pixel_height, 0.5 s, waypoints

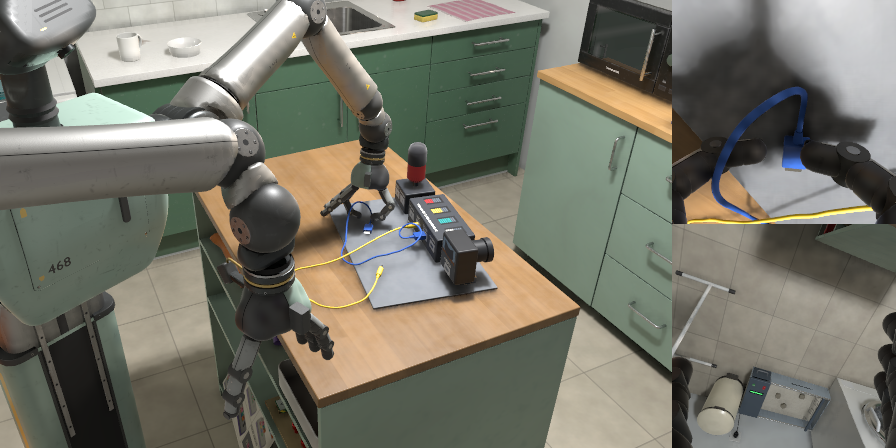R -79 619 614, 0 100 0, 65 0 76, 126, tips 0 -75 145, 23 74 147, 0 74 147, -23 74 147. L 69 873 1377, -8 98 -19, 98 4 -21, 21, tips 0 20 129, 23 -102 130, 0 -19 130, -23 -101 131. Base. Camera 900, 0 54 84, 100 0 0

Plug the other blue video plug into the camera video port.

R275371281500500500500 L368223015500498500501t500500501i500500501m500501500r500498498 B500500500
